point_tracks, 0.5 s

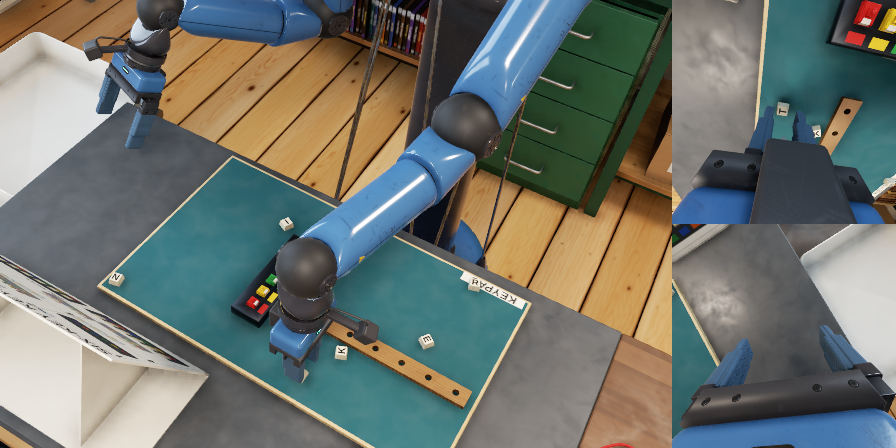R -376 -174 1331, -43 77 48, -62 -63 46, 94. L -49 199 1103, -6 65 76, 51 -63 58, 30. Base. Camera 1015, 6 -65 -76
0: (139.9, 63.4, 1.274)
1: (135.4, 142.3, 1.305)
2: (103.0, 104.7, 1.358)
10: (303.1, 314.5, 1.012)
11: (309.9, 348.6, 1.117)
12: (291.3, 374.0, 1.088)
base: (0.000, 0.000, 0.000)

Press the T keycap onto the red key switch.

0: (139.9, 63.3, 1.274)
1: (135.4, 142.2, 1.305)
2: (103.0, 104.6, 1.358)
10: (301.5, 323.3, 1.026)
11: (308.3, 356.1, 1.131)
12: (290.1, 381.5, 1.102)
